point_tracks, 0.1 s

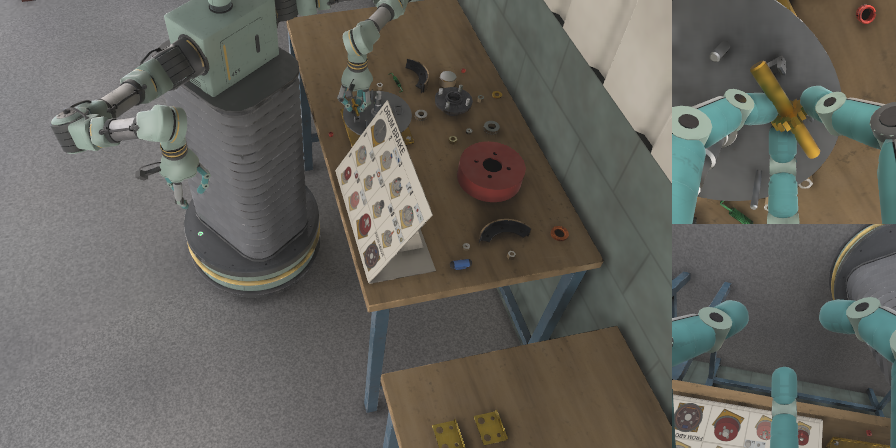R -369 -75 1625, 0 61 79, 4 -79 61, 50, tips 0 -33 147, 29 16 147, -28 17 147. L 65 -370 2056, 1 64 77, -98 17 -14, 14, tips 0 20 147, 11 -7 145, -10 -7 145. Base. Camera 1518, 0 -61 -80
0: (176.9, 159.5, 1.530)
1: (183.6, 203.6, 1.604)
2: (188.8, 182.0, 1.646)
3: (0.000, -0.033, 0.147)
4: (0.029, 0.016, 0.147)
5: (-0.028, 0.017, 0.147)
10: (356.3, 73.9, 1.964)
11: (350.3, 105.9, 2.054)
12: (360.8, 104.3, 2.058)
13: (0.000, 0.020, 0.147)
14: (0.011, -0.007, 0.145)
15: (-0.010, -0.007, 0.145)
base: (0.000, 0.000, 0.000)

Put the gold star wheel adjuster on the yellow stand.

0: (176.9, 159.6, 1.530)
1: (183.7, 203.7, 1.604)
2: (188.8, 182.1, 1.646)
4: (0.028, 0.017, 0.147)
10: (356.3, 74.2, 1.965)
11: (352.5, 105.8, 2.056)
12: (358.8, 104.9, 2.058)
13: (0.000, 0.006, 0.140)
14: (0.010, 0.002, 0.143)
15: (-0.008, 0.003, 0.142)
